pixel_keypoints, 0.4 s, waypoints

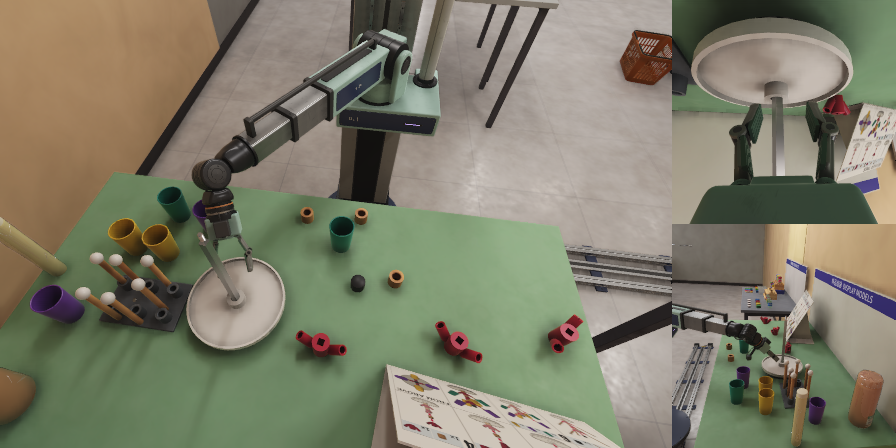R -243 108 801, 17 96 22, 97 -20 16, 56. Base. Camera 815, 2 -58 -82

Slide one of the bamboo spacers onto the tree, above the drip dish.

R405441530408518535439498550 B500500500
